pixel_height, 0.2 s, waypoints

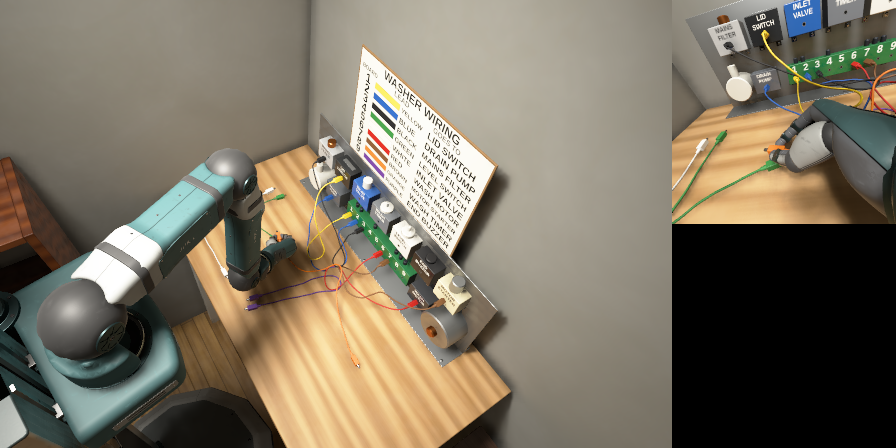R -92 1100 758, -19 59 79, 98 1 22, 0, tips 16 35 124, 16 56 125, 7 45 63. Base. Camera 1134, 6 80 59, 100 -7 0

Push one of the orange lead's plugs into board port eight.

R277233072501506509500t502524490i504477489m500500500 B500500500
